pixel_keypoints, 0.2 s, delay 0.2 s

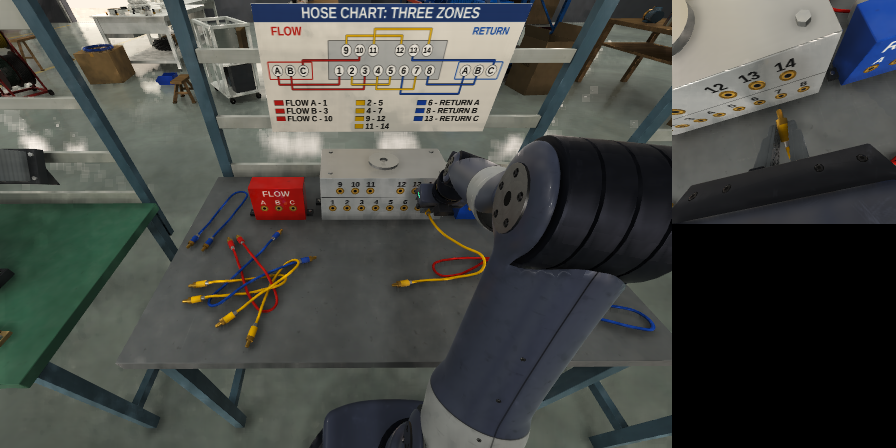R 251 -42 735, -1 25 97, 100 0 1, 15. Base. Head 0 44. Camera 585, 0 -72 -69

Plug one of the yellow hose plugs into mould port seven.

R599464576582484564588485564 B500500500 E499500
